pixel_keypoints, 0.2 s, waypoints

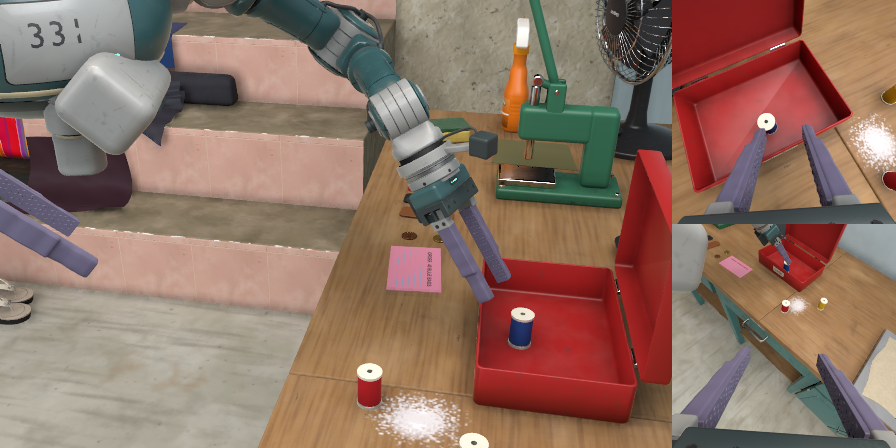R -222 13 634, 65 51 56, 44 35 -83, 80. L 183 67 894, 49 87 9, -54 38 -75, 43. Camera 566, -1 -89 -46

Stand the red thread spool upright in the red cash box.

R119402500227492500245557500 L586440495615595488644565482
